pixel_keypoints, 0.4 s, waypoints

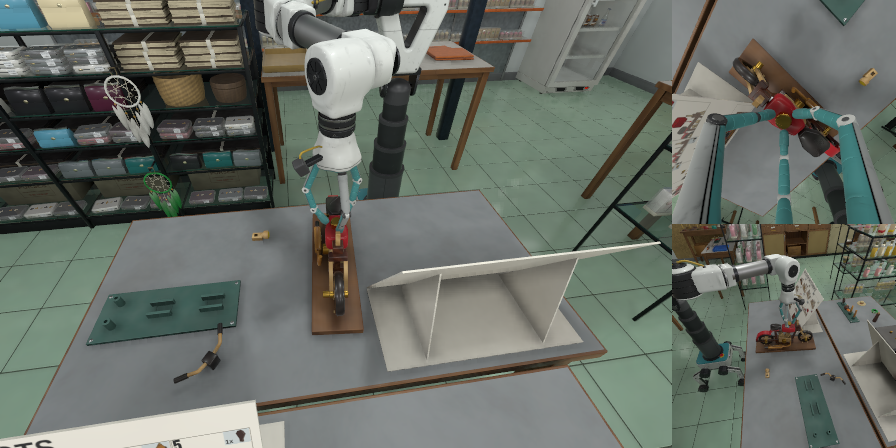R 1 -6 624, 0 72 69, -27 -67 69, 31, tips 0 -22 199, 19 11 199, -19 11 199. Base. Camera 1411, 0 -72 -69

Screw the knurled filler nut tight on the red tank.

R500423500503504503496484496t500502500i498499500m502498500 B500500500
